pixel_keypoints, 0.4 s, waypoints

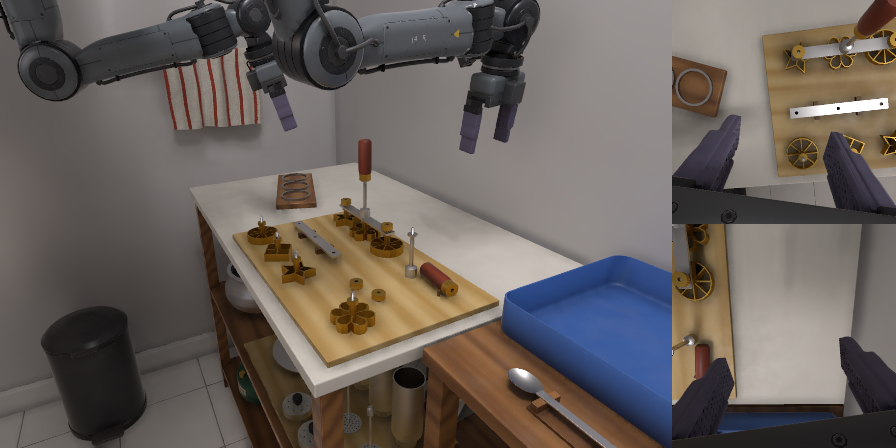R 281 -158 833, -3 86 51, 79 -30 53, 94. L -104 -225 945, 30 81 50, 18 46 -87, 74. Base. Camera 417, -3 -92 -38

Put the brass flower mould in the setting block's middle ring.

R661276500628383500665365500 L430258500453350500449334500 B498505353
